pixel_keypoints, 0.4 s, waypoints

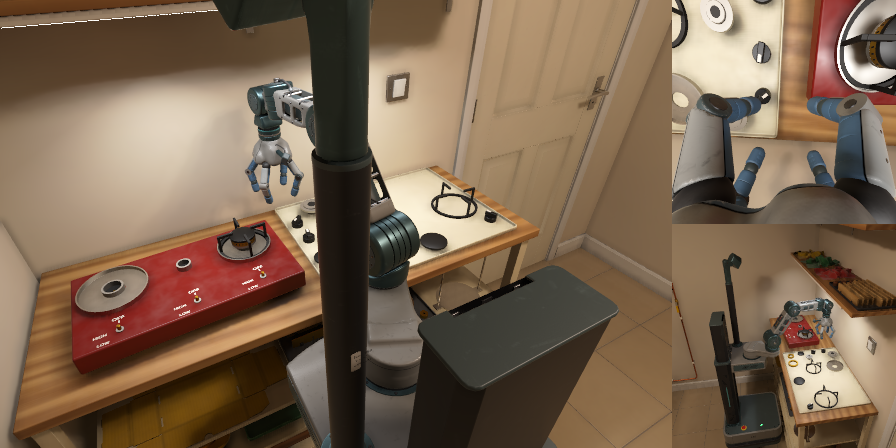R -173 -102 1157, 2 82 56, -97 -12 22, 97, tips 0 -53 158, 53 0 157, 0 63 158, -53 0 157. Base. Camera 711, -3 -82 -57

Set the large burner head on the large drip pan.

R464386562483442561451438557t500499500i501500500m500490500r499500500 B500500500
